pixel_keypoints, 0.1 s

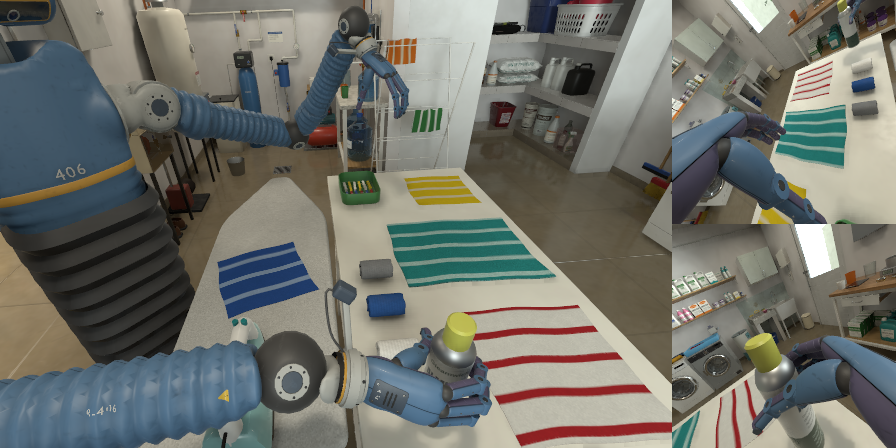R 164 184 461, 70 -5 71, 67 39 -63, 63, tips 14 -5 142, 23 71 143, 6 75 143, -11 77 138. L 121 -335 952, 3 83 55, -76 -34 55, 116, tips 15 27 139, 23 -111 142, 6 -111 142, -11 -112 137. Camera 1514, -3 -83 -55

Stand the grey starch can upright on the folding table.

R565768548591692527631739550t501518503i498483495m500491497r500496499 L542260499522323500560333499
